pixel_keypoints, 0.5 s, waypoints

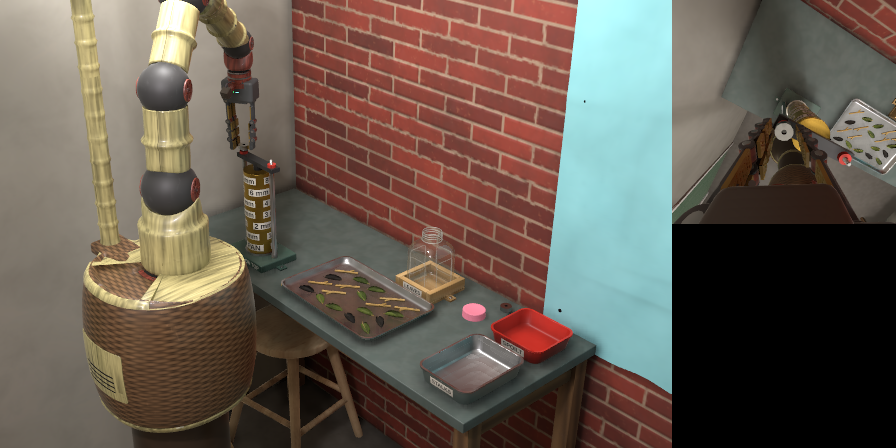R -256 -229 2586, 1 89 45, 95 14 -29, 38. Base. Camera 2046, 0 -89 -45

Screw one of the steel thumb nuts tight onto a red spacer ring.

R405314500400379489415371510 B500500500
